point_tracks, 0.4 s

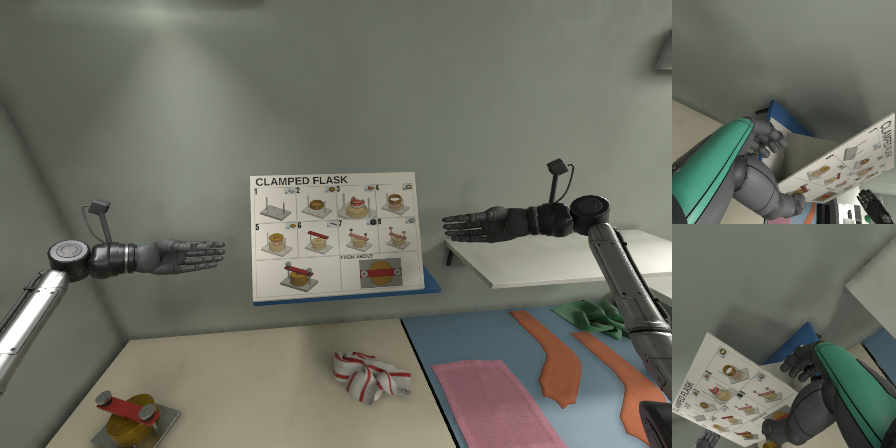R 278 -8 562, -99 6 10, 10 9 99, 65, tips 15 7 124, 21 86 126, 4 86 125, -13 87 122, -28 89 109. L -282 53 547, 99 -5 9, 9 -10 -99, 64, tips 15 -8 124, 21 -86 125, 4 -88 125, -12 -87 121, -26 -86 110. Base. Head -6 25. Camera 1543, 0 -91 -42
0: (508.4, 216.3, 0.550)
1: (461.3, 217.3, 0.520)
2: (447.3, 221.2, 0.604)
3: (0.015, 0.007, 0.124)
4: (0.021, 0.086, 0.126)
5: (0.004, 0.086, 0.125)
6: (-0.013, 0.087, 0.122)
7: (-0.028, 0.089, 0.109)
10: (154.6, 249.3, 0.535)
11: (202.2, 246.1, 0.505)
12: (218.0, 246.4, 0.588)
13: (0.015, -0.008, 0.124)
14: (0.021, -0.086, 0.125)
15: (0.004, -0.088, 0.125)
16: (-0.012, -0.087, 0.121)
17: (-0.026, -0.086, 0.110)
base: (0.000, 0.000, 0.000)
head: (-0.107, 0.428)

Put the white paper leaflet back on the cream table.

0: (477.7, 192.6, 0.621)
1: (434.3, 192.5, 0.592)
2: (425.5, 199.1, 0.676)
3: (0.015, 0.006, 0.124)
7: (-0.028, 0.089, 0.110)
10: (179.9, 208.4, 0.578)
11: (225.5, 203.1, 0.548)
12: (236.9, 209.1, 0.631)
13: (0.015, -0.007, 0.124)
15: (0.004, -0.086, 0.125)
17: (-0.027, -0.087, 0.109)
